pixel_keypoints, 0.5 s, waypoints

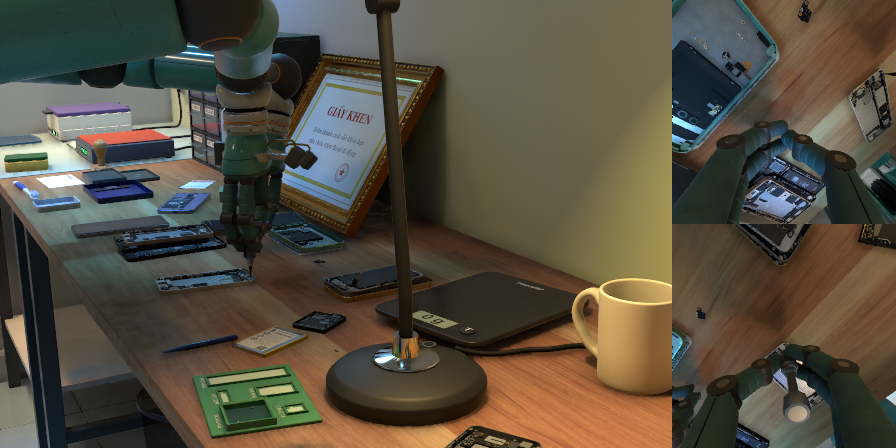R -115 20 1262, 3 97 25, -34 24 -91, 4, tips 0 -10 145, 12 9 146, -12 13 146. L -129 6 1426, -17 98 1, -34 -5 -94, 0, tips 0 6 145, 12 -4 146, -12 -3 146. Base. Camera 391, -2 -97 -25

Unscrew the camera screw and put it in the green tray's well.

R412395501419521500414527503t500514493i500495498m500482492 L429389500t500498499i500502499m500502500 B500500500
